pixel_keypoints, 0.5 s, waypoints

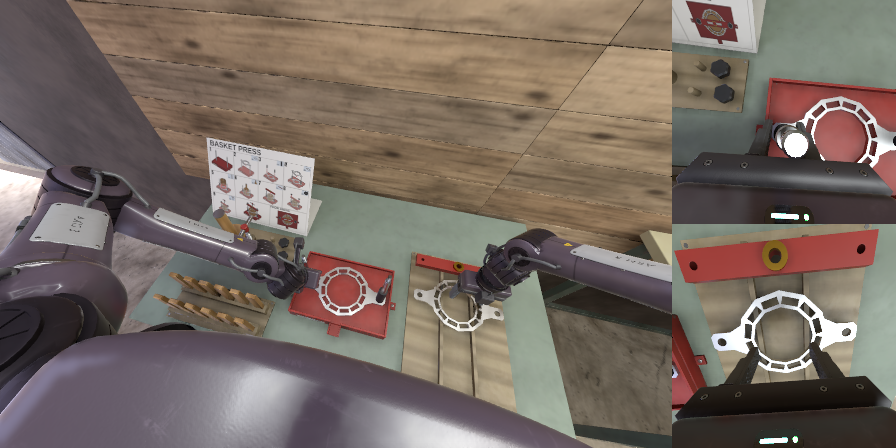R 387 217 708, 0 58 82, 97 20 -15, 72. L -87 149 746, 13 11 99, 97 20 -15, 32. Base. Camera 791, 0 -58 -82

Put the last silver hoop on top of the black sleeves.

R650585500 L449539295471543332452539330
